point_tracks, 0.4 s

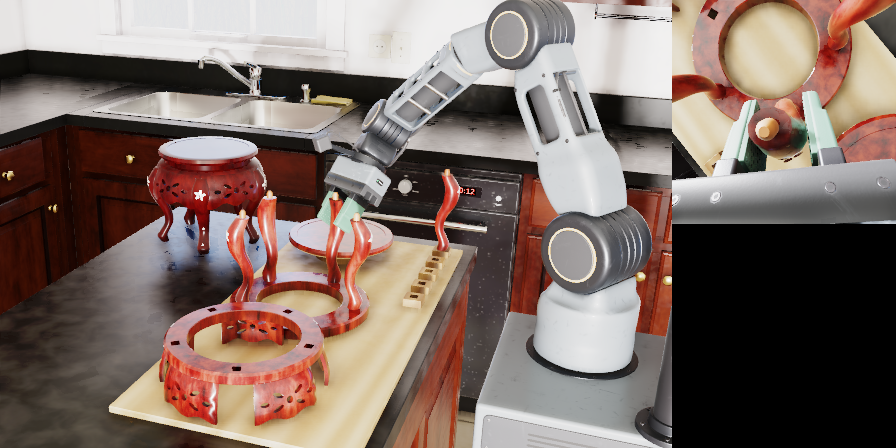R 0 -8 1413, -48 87 -12, -66 -27 71, 32. Base. Camera 1519, 2 -94 -33
0: (368.6, 158.3, 1.427)
1: (345.3, 222.6, 1.395)
2: (325.3, 214.5, 1.431)
base: (0.000, 0.000, 0.000)

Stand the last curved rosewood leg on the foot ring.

0: (368.6, 158.7, 1.428)
1: (348.0, 224.1, 1.390)
2: (322.6, 214.0, 1.437)
